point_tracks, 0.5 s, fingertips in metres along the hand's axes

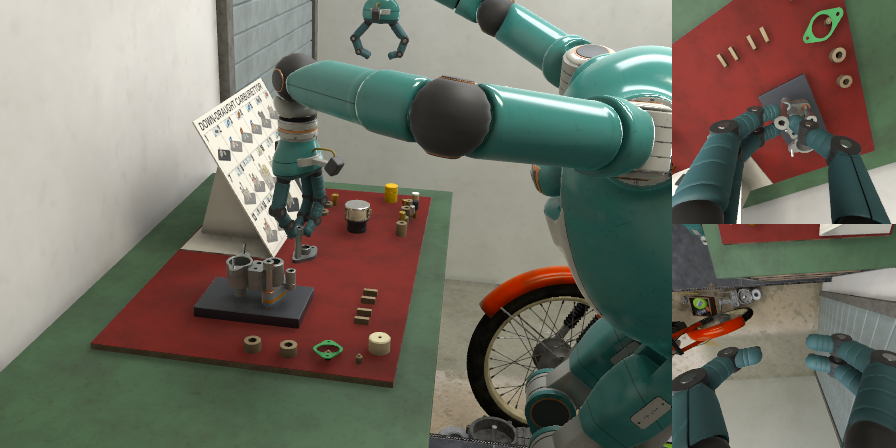R 106 -407 1779, -3 92 39, -98 -10 16, 42, tips 0 -30 129, 12 29 130, -12 29 130. L -61 4 1136, -2 92 39, -65 28 -71, 6, tips 0 12 145, 12 -11 147, -12 -10 146. Base. Camera 610, 2 -92 -39
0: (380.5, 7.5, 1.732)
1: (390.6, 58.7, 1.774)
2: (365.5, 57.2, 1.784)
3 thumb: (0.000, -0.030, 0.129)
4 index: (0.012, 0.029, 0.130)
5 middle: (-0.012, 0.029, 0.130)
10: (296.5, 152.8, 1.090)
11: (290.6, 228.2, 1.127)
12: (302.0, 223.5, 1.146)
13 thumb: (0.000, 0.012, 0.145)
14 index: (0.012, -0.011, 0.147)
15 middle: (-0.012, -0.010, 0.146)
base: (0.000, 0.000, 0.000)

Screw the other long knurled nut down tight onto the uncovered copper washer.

0: (380.5, 7.5, 1.732)
1: (390.6, 58.7, 1.774)
2: (365.6, 57.2, 1.784)
10: (282.7, 148.7, 1.114)
11: (282.3, 222.7, 1.152)
12: (283.5, 217.9, 1.170)
13 thumb: (0.000, 0.008, 0.143)
14 index: (0.012, -0.007, 0.145)
15 middle: (-0.012, -0.008, 0.146)
